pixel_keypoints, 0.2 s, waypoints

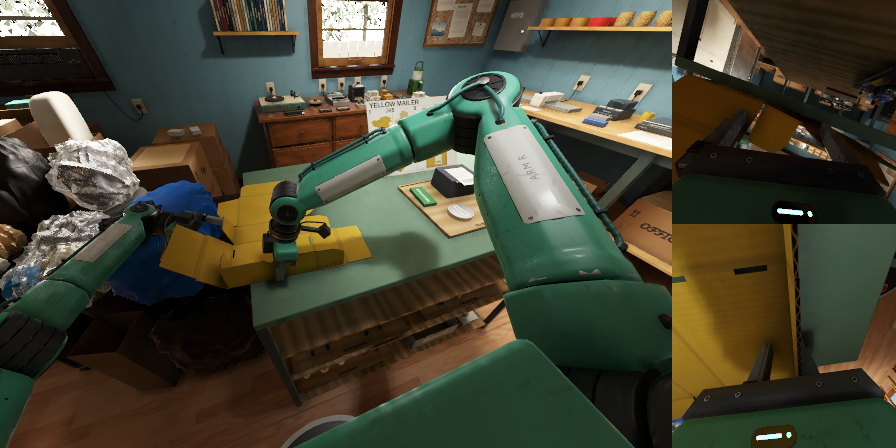R -148 117 579, -25 78 58, 31 63 -71, 33. L -352 28 680, 96 19 19, -7 -51 86, 110. Base. Head -20 41. Camera 488, 0 -75 -66

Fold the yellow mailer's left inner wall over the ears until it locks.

R448518517442561506445580515 L335490443387483453373523457 B500500500 E500500
